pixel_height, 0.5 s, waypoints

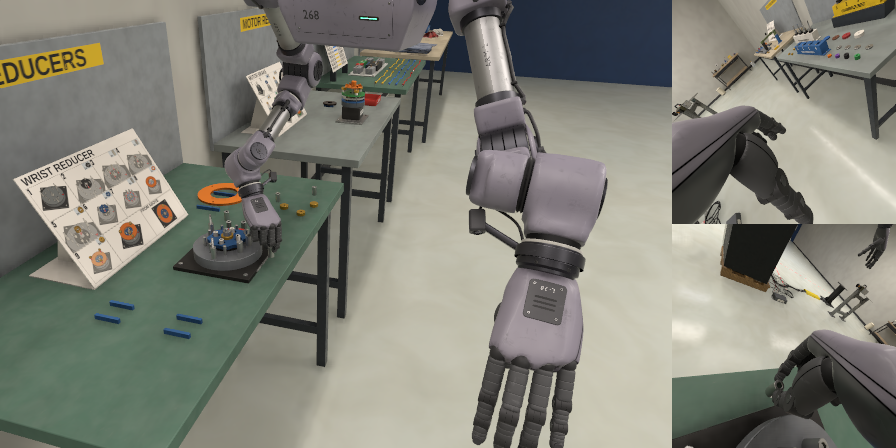R -154 636 1093, 0 100 0, 57 0 -82, 2, tips 14 33 124, 21 57 125, 5 44 69, -11 40 61, -27 38 55. L 183 392 375, 0 100 0, 42 0 91, 96, tips 15 12 123, 26 -105 124, 5 -106 125, -16 -106 122, -40 -102 103. Base. Camera 692, 1 46 89, 100 -3 0

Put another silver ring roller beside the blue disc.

R233228115499478500498t503510497i499489496m500500495r500501496l500501497 L499393300 B500500500
